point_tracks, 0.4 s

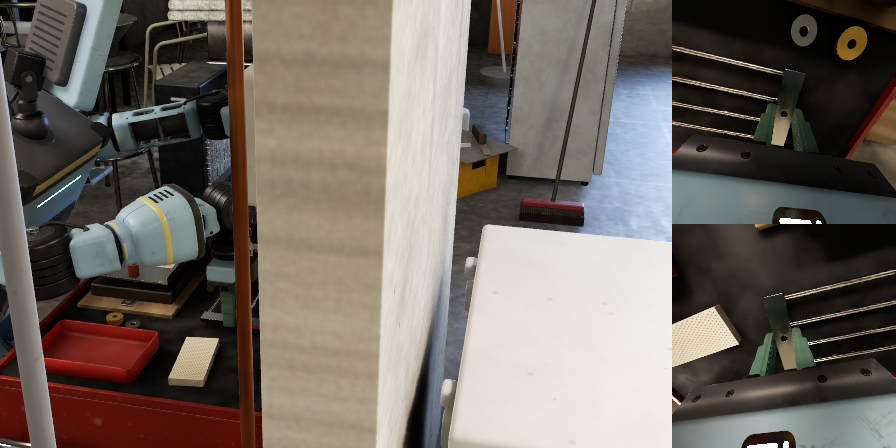R -181 160 1549, -1 91 41, 21 -39 90, 24. L -118 44 1814, -3 92 40, 22 -38 90, 24. Base. Camera 798, 1 -91 -40
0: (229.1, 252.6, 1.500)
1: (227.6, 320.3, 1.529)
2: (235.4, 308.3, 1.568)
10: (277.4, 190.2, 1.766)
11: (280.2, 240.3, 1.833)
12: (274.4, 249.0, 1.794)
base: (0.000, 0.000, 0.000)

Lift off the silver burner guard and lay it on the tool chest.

0: (229.0, 258.7, 1.506)
1: (228.9, 323.8, 1.542)
2: (234.4, 315.3, 1.569)
10: (276.5, 195.8, 1.770)
11: (278.6, 247.1, 1.831)
12: (274.5, 253.1, 1.804)
